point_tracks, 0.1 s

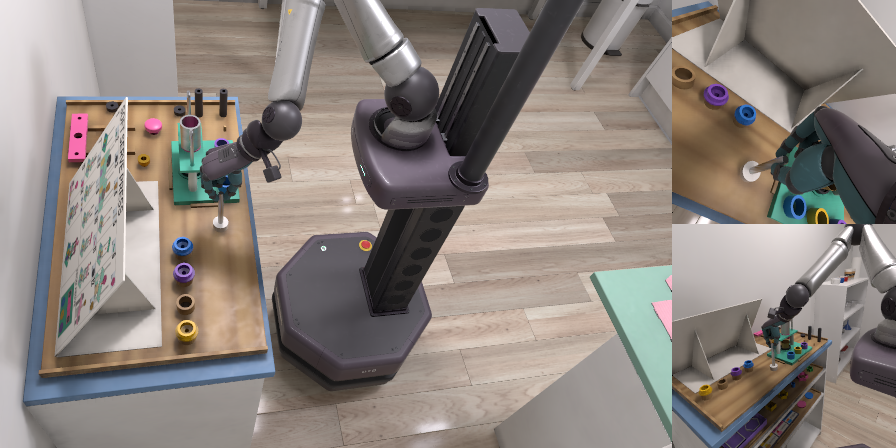R -246 -60 1232, -18 58 80, -97 5 -25, 0, tips 15 34 124, 16 55 125, 7 43 71, -9 41 63, -21 39 57. Base. Camera 1116, 17 -58 -79
0: (220.1, 157.1, 1.137)
1: (223.9, 194.6, 1.235)
2: (214.1, 195.0, 1.230)
3: (0.015, 0.034, 0.124)
4: (0.016, 0.055, 0.125)
5: (0.007, 0.043, 0.071)
6: (-0.009, 0.041, 0.063)
7: (-0.021, 0.039, 0.057)
base: (0.000, 0.000, 0.000)

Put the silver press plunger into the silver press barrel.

0: (223.3, 146.9, 1.116)
1: (226.8, 185.9, 1.215)
2: (217.0, 186.2, 1.209)
3: (0.016, 0.047, 0.120)
4: (0.018, 0.042, 0.122)
5: (0.007, 0.043, 0.069)
6: (-0.010, 0.041, 0.061)
7: (-0.021, 0.040, 0.055)
